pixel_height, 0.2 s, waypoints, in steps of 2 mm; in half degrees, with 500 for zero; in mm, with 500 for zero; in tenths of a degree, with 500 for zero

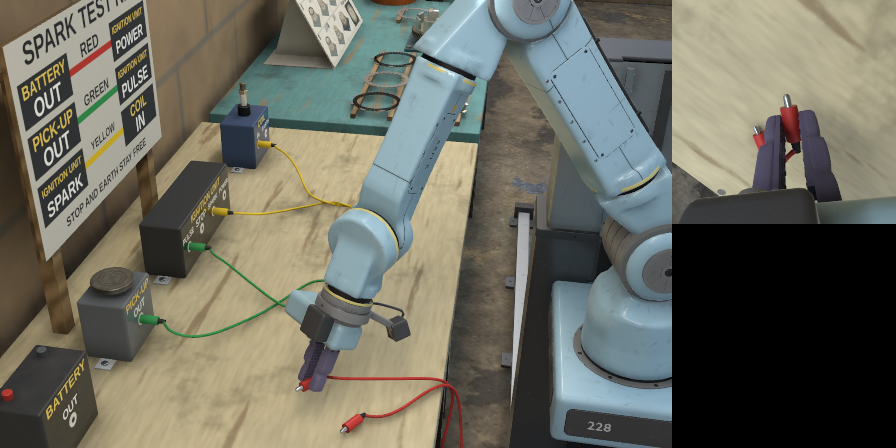R -29 701 832, -35 89 -28, -61 1 79, 12. Base. Camera 1619, 0 50 87, 100 1 0

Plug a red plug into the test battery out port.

R238369479501541500488 B499500500
